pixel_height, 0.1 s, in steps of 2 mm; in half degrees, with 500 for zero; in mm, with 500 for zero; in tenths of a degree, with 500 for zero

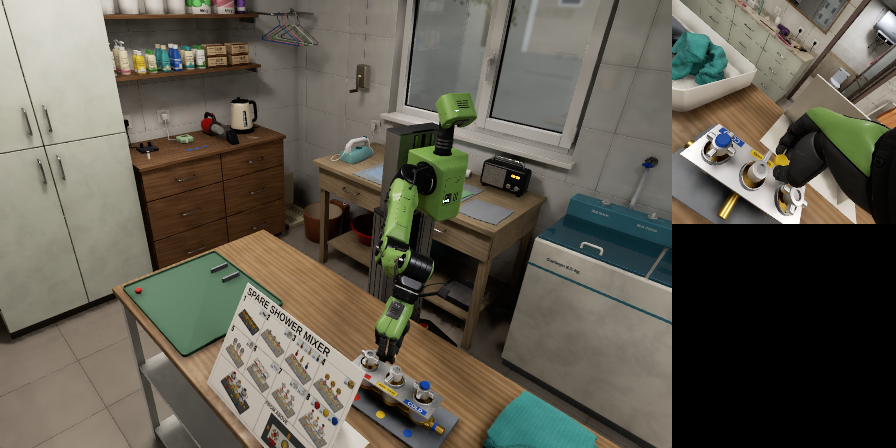R 164 776 791, 0 100 0, -59 0 -81, 15, tips 15 31 124, 23 61 125, 6 62 125, -10 43 56. Base. Camera 1775, 2 47 88, 100 -3 0

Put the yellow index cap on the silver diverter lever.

R391353500500500500485t501512497i499495498m500493497r500500500 B506500498
